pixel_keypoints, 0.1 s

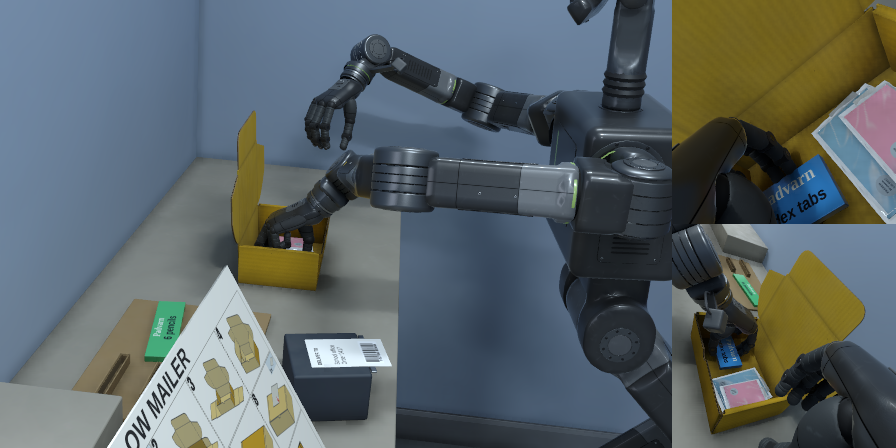R -3 -169 1724, -8 99 13, -69 4 -72, 39, tips 15 20 125, 21 74 125, 4 74 125, -12 75 121, -28 77 109. L -102 69 1583, -14 92 37, 99 15 -1, 44, tips 16 -9 124, 24 -69 125, 7 -69 125, -10 -43 56, -22 -42 51. Base. Camera 1502, 8 -93 -37

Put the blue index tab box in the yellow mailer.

R502292500508379502486377499t500500500i500500500m500500500r500501500l500501500 L453473502460562502434557502t500498500i500500500m500500500r500500500l500500501 B500500500
